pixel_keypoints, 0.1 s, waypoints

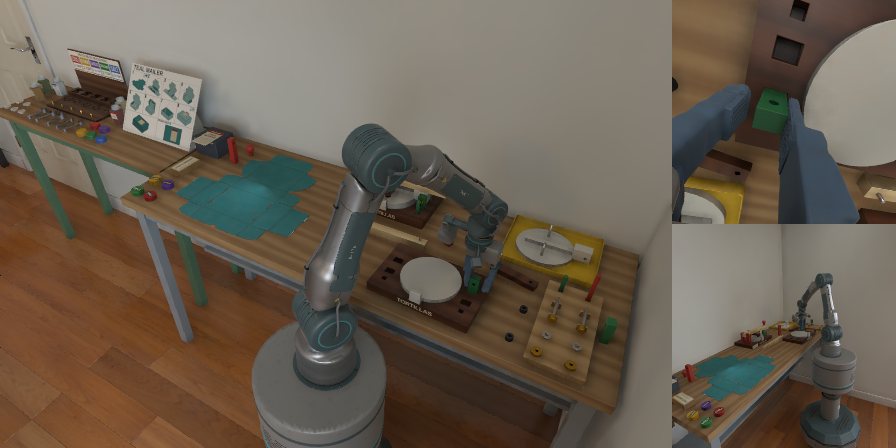R 367 154 1286, 2 78 62, -83 -33 45, 35. Base. Camera 987, -2 -78 -62

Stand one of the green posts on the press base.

R640534499640588501624578498 B500500500
